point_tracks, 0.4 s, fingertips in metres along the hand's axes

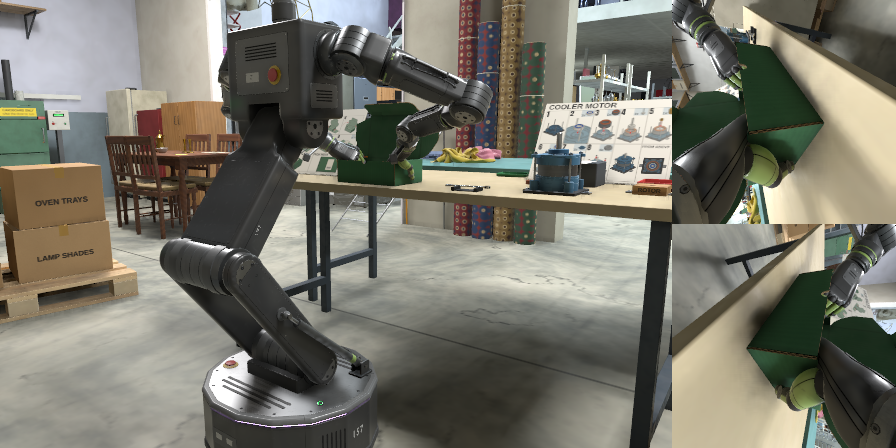R 241 -156 1746, 51 65 56, -70 -6 71, 7, tips 11 35 124, 21 56 123, 4 57 124, -13 56 121, -28 58 109. L 73 -182 1904, 41 61 68, -79 -14 60, 3, tips 13 -34 124, 21 -51 125, 5 -52 124, -12 -53 122, -28 -52 109. Base. Camera 968, -1 -98 -18
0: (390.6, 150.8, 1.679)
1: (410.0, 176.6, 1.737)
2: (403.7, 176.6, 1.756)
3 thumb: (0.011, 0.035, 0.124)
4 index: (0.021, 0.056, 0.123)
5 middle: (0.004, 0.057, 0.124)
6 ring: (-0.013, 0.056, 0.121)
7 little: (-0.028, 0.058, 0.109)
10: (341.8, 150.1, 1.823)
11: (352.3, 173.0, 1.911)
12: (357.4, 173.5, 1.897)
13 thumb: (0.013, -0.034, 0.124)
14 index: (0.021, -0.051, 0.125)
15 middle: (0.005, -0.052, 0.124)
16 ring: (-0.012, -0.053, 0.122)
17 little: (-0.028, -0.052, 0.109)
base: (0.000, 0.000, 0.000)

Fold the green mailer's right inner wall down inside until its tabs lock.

0: (391.1, 151.4, 1.676)
1: (409.9, 176.2, 1.740)
2: (405.1, 176.2, 1.754)
3 thumb: (0.016, 0.041, 0.123)
4 index: (0.021, 0.057, 0.124)
5 middle: (0.004, 0.058, 0.124)
6 ring: (-0.013, 0.057, 0.121)
10: (341.3, 154.3, 1.827)
11: (352.2, 176.4, 1.916)
12: (356.7, 176.9, 1.904)
13 thumb: (0.020, -0.073, 0.102)
14 index: (0.019, -0.031, 0.114)
15 middle: (0.005, -0.043, 0.119)
16 ring: (-0.012, -0.048, 0.120)
17 little: (-0.028, -0.051, 0.109)
